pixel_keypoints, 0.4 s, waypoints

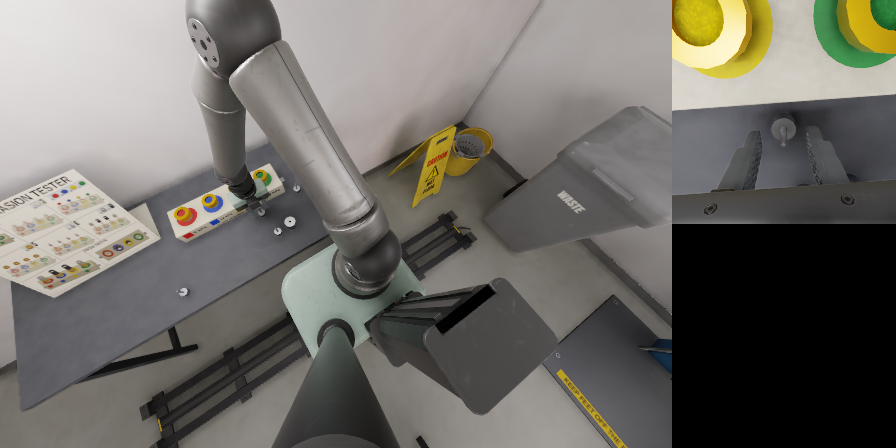R -269 -55 782, 0 37 93, 85 -49 20, 40. Base. Camera 755, 0 -37 -93

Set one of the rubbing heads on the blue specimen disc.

R413456538418486533432474532 B500500500
